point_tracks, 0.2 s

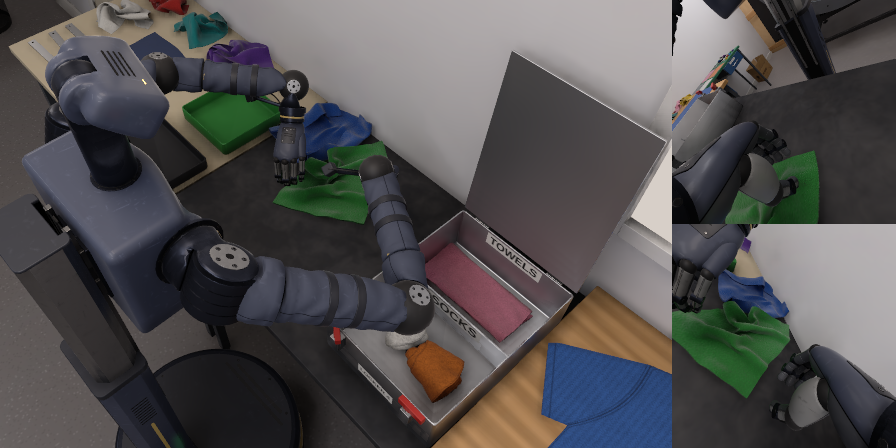R 86 -68 1497, 1 61 79, 15 -78 60, 30, tips 15 24 124, 21 69 125, 4 69 125, -12 70 121, -27 72 110. L -126 -128 1589, 1 61 79, 13 -78 61, 30, tips 15 -25 124, 21 -69 125, 4 -69 125, -12 -70 121, -28 -72 109. Base. Camera 2062, -1 -61 -79
0: (373.0, 159.2, 1.402)
1: (369.9, 202.3, 1.482)
2: (372.3, 186.3, 1.512)
3: (0.015, 0.024, 0.124)
4: (0.021, 0.069, 0.125)
5: (0.004, 0.069, 0.125)
6: (-0.012, 0.070, 0.121)
7: (-0.027, 0.072, 0.110)
10: (281.0, 137.7, 1.494)
11: (286.4, 164.9, 1.604)
12: (283.0, 179.4, 1.574)
13: (0.015, -0.025, 0.124)
14: (0.021, -0.069, 0.125)
15: (0.004, -0.069, 0.125)
16: (-0.012, -0.070, 0.121)
17: (-0.028, -0.072, 0.109)
base: (0.000, 0.000, 0.000)

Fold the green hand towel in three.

0: (363.4, 160.9, 1.437)
1: (360.0, 202.8, 1.517)
2: (364.2, 187.4, 1.546)
10: (277.5, 144.2, 1.498)
11: (284.3, 170.9, 1.608)
12: (278.6, 185.4, 1.578)
13: (0.015, -0.024, 0.124)
